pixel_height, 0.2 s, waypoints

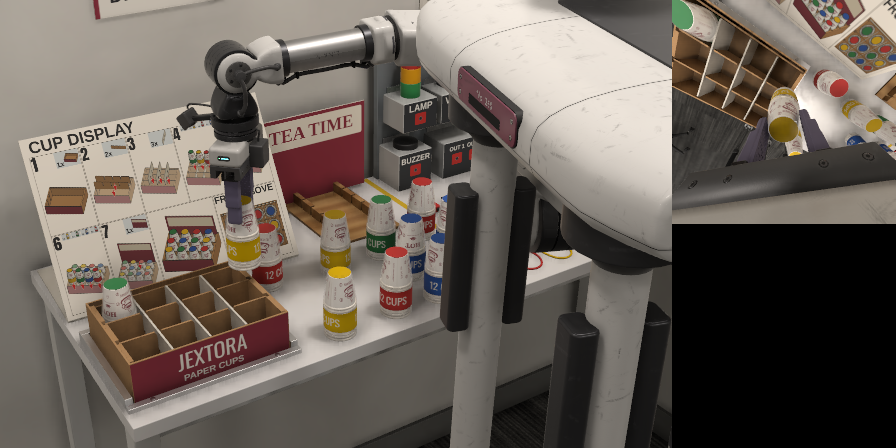R -155 669 1321, 0 100 0, 24 0 97, 42. Base. Camera 869, -1 47 88, 100 1 0

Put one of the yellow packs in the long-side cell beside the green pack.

R171217200501501501497 B500500500
